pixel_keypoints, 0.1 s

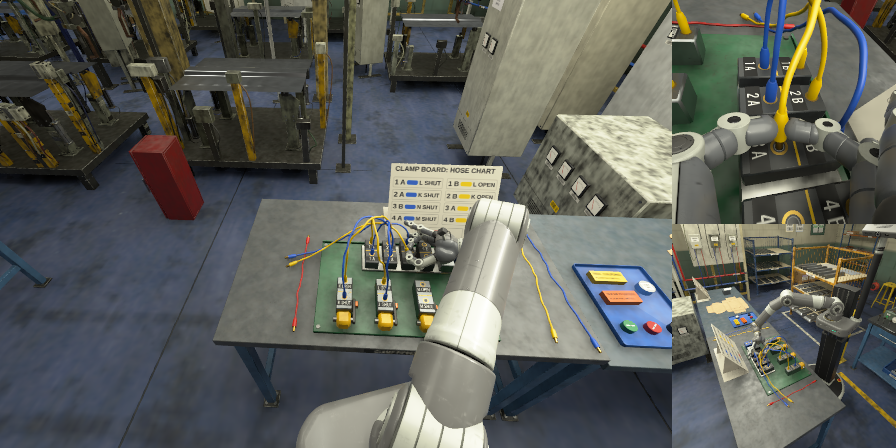R 254 93 1057, -87 9 48, 26 -74 62, 5, tips 0 -18 158, 30 105 172, 0 11 160, -30 94 176. Base. Head -13 45. Camera 904, 0 -70 -71

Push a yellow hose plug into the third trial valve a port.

R608536499573541503573536496t500511494i500503498m500480487r500500500
